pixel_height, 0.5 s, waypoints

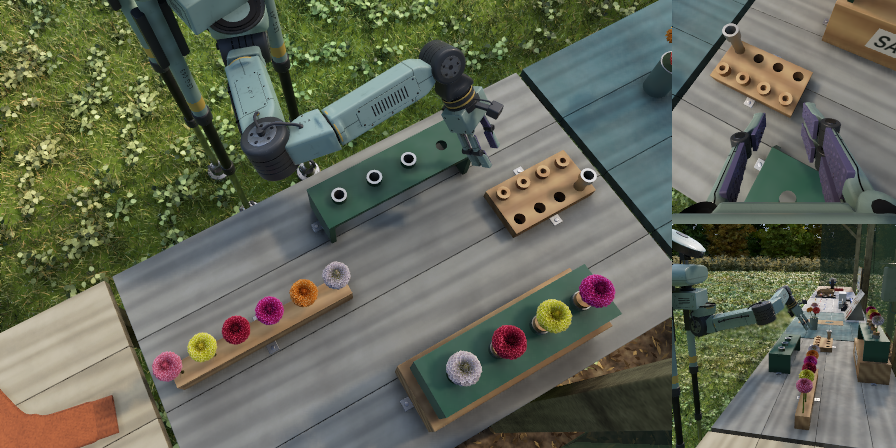R 272 1047 575, 47 82 -33, -57 0 -82, 44. Base. Camera 1212, -5 93 36, 100 5 0

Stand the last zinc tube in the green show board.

R576156156500500499500
